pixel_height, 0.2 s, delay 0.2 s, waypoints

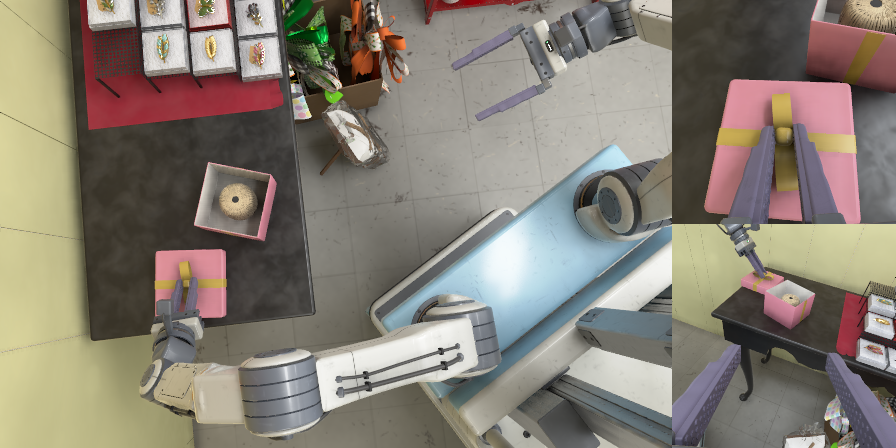R 216 843 308, -83 43 -35, -41 -5 91, 80. L -298 1054 -10, -11 77 63, 99 0 17, 17. Camera 1126, -1 99 10, 100 1 0

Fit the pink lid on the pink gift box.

R471088283 L186260152499507499484
